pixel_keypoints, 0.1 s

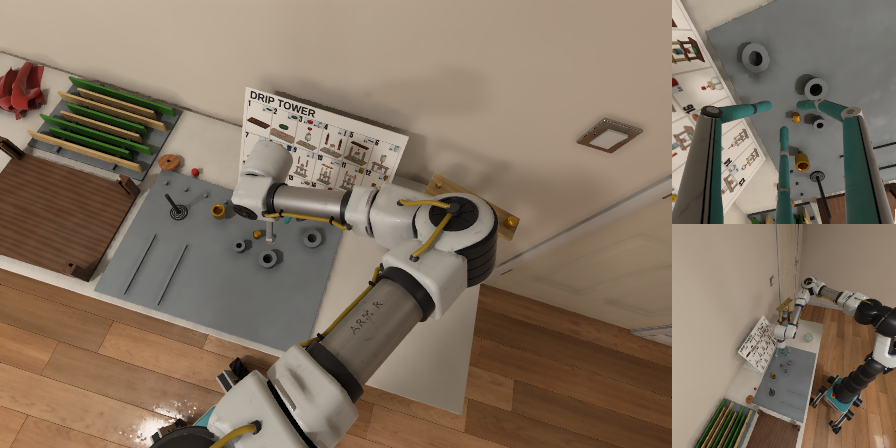R -156 2 948, -10 37 92, -90 35 -24, 43, tips 0 -28 199, 24 14 199, -24 14 199. Base. Camera 1001, 10 -37 -92

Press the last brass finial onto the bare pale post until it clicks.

R417477534431498529412509531i500500500m500500500 B500500500
